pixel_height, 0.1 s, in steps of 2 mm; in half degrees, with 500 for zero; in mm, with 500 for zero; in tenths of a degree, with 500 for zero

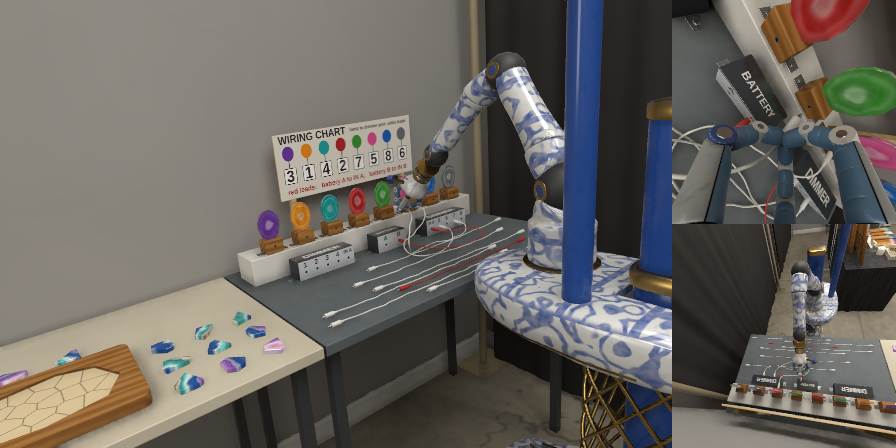R 178 387 1534, -42 74 52, 47 -32 82, 0, tips 0 -8 133, 5 4 130, -8 7 134. Base. Camera 1347, -3 26 96, 99 11 0

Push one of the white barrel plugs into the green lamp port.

R399211469501514500508t500517486i483490484m521485478 B500500500
